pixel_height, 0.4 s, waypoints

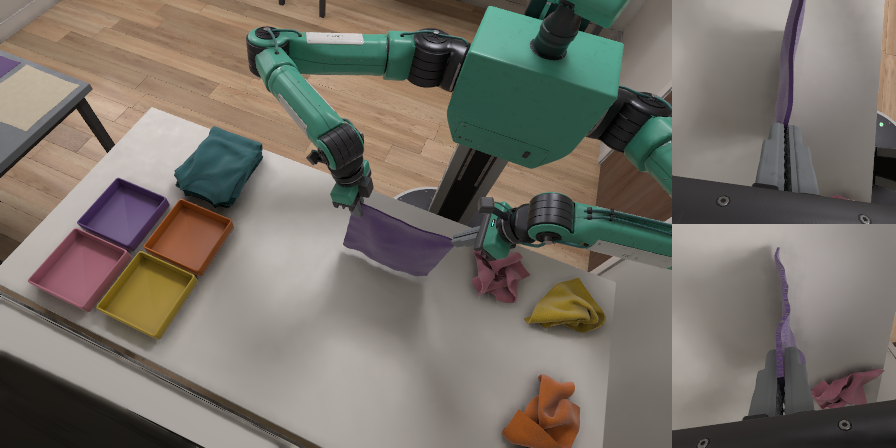R 87 803 505, 26 96 -9, 40 -2 91, 3. L 303 770 412, -49 84 22, 40 -1 92, 2. Base. Camera 1049, 3 86 50, 100 -4 0

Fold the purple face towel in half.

R353220226498500500501 L452251259498499500501 B500500500
